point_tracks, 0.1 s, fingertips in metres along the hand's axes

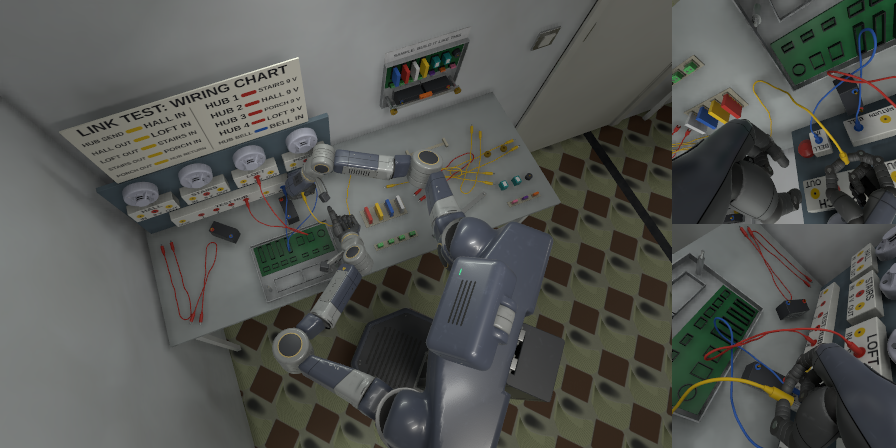R -109 -96 1423, 16 22 96, -96 28 10, 0, tips 18 36 105, 19 57 108, 7 45 63, -10 43 56, -22 42 51. L -12 -38 1346, -44 -83 33, -26 -24 -94, 16, tips 15 -25 125, 15 -68 126, 6 -43 74, -10 -40 66, -22 -39 60. Base. Camera 1474, -3 -36 -93
0: (293.7, 183.4, 1.307)
1: (305.6, 193.7, 1.422)
2: (300.0, 195.4, 1.423)
3 thumb: (0.018, 0.036, 0.105)
4 index: (0.019, 0.057, 0.108)
5 middle: (0.007, 0.045, 0.063)
6 ring: (-0.010, 0.043, 0.056)
7 little: (-0.022, 0.042, 0.051)
10: (348.1, 243.0, 1.306)
11: (329.7, 209.7, 1.329)
12: (332.7, 212.6, 1.363)
13 thumb: (0.015, -0.025, 0.125)
14 index: (0.015, -0.068, 0.126)
15 middle: (0.006, -0.043, 0.074)
16 ring: (-0.010, -0.040, 0.066)
17 little: (-0.022, -0.039, 0.060)
base: (0.000, 0.000, 0.000)

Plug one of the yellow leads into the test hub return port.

0: (293.8, 183.4, 1.307)
1: (305.6, 193.7, 1.421)
2: (300.0, 195.4, 1.423)
3 thumb: (0.018, 0.047, 0.101)
4 index: (0.021, 0.044, 0.098)
6 ring: (-0.011, 0.043, 0.055)
7 little: (-0.021, 0.041, 0.052)
10: (347.5, 241.9, 1.310)
11: (328.2, 209.2, 1.333)
12: (331.3, 212.1, 1.367)
14 index: (0.015, -0.069, 0.126)
17 little: (-0.021, -0.039, 0.060)
